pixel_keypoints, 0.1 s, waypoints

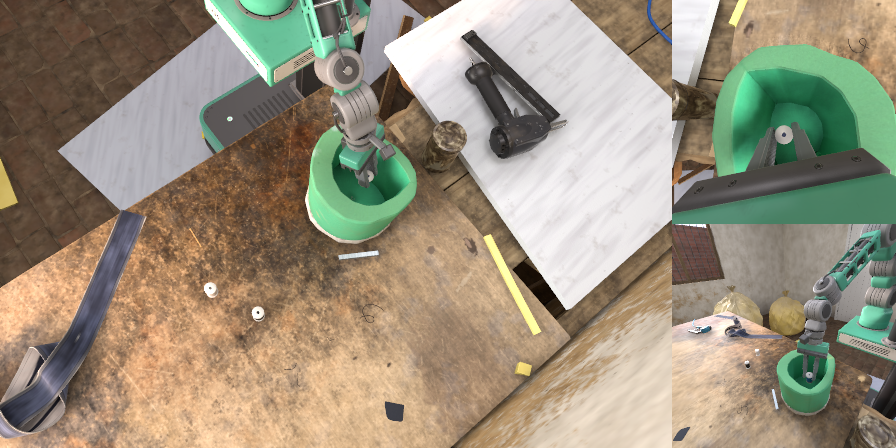R 75 -112 1301, 15 46 88, -53 79 -32, 27. Camera 1323, 8 -33 -94

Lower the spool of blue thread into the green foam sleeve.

R521400546532433541523451543
